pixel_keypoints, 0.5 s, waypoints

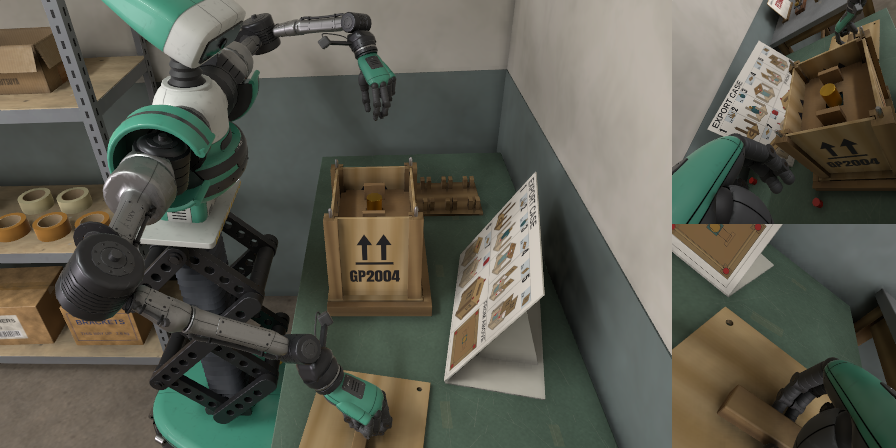R 53 367 1002, 6 82 57, 97 9 -22, 24, tips 15 26 124, 24 65 125, 6 64 126, -10 41 66, -21 40 59. L 95 -290 1400, 5 83 56, -45 -48 75, 40, tips 14 -19 125, 24 -74 125, 6 -74 126, -10 -40 66, -22 -39 59. Base. Camera 899, -6 -82 -57

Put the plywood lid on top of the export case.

R526732500521794498534798502t502528490i498486496m499486494r500500498l500500497 L535261500529324502543337498t500500500i500500500m500500500r500500500l500500500 B500500500
